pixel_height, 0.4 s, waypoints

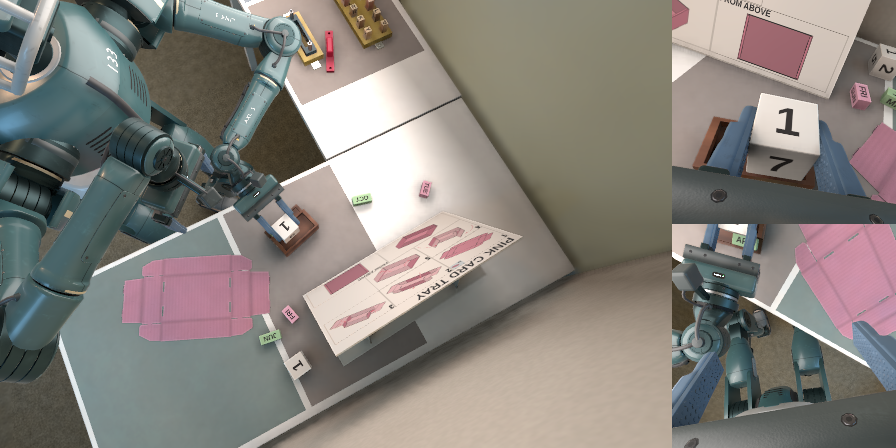R -249 715 238, 0 100 0, -32 0 -95, 110. L -106 948 240, 63 43 -65, -73 3 -69, 45. Base. Camera 1038, 1 97 26, 100 -1 0

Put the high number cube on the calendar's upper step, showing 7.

R192196323 L284232077496499497493 B500500500
